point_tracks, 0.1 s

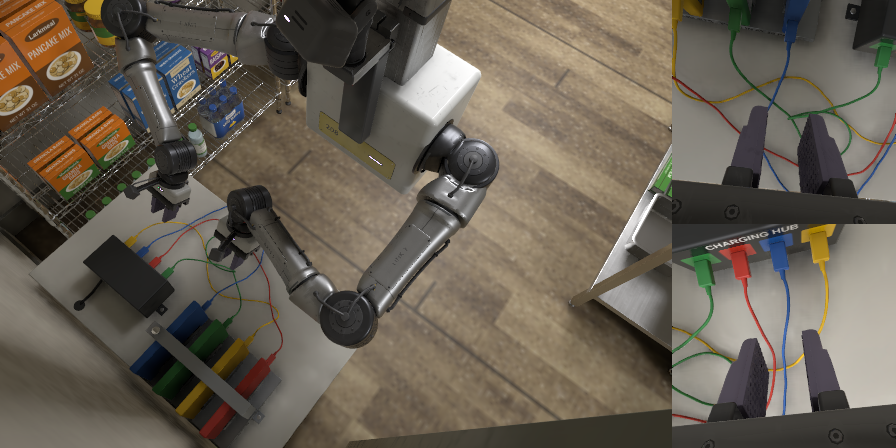R -437 -32 1227, -38 71 60, -77 -60 22, 30. L -245 79 1132, -36 70 62, -79 -58 21, 27. Base. Camera 1267, 7 -42 -91
0: (171.1, 174.0, 1.155)
1: (169.8, 216.1, 1.221)
2: (156.2, 204.5, 1.232)
10: (242.7, 220.6, 1.058)
11: (223.1, 250.6, 1.137)
12: (238.0, 262.7, 1.127)
base: (0.000, 0.000, 0.000)

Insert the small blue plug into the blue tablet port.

10: (246.1, 215.5, 1.058)
11: (220.7, 242.5, 1.138)
12: (245.5, 262.4, 1.122)
